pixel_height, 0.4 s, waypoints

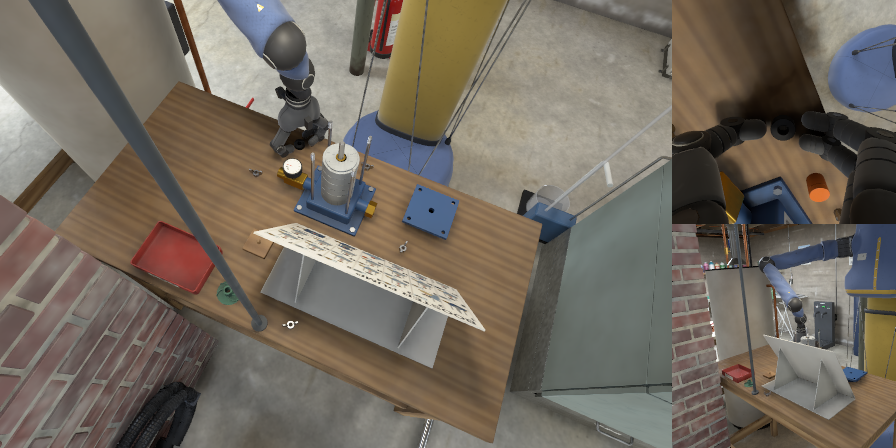R -48 898 647, 0 100 0, 80 0 60, 39, tips 0 -32 158, 15 30 159, -15 30 159. Base. Camera 900, 5 91 42, 100 -6 0

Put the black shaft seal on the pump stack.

R299145000501499500490t500505501i500495501m500495501 B500500500
